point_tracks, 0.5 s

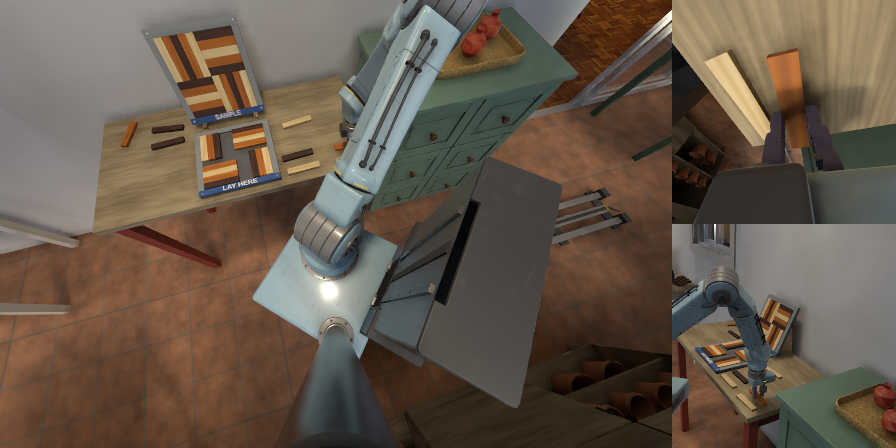R 56 -289 811, 0 36 93, -24 -90 35, 22. Camera 684, 0 -37 -93
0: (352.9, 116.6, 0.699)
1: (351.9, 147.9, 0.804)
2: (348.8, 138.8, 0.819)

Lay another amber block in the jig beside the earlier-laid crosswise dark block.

0: (346.1, 112.0, 0.685)
1: (344.8, 142.2, 0.793)
2: (343.9, 137.8, 0.800)
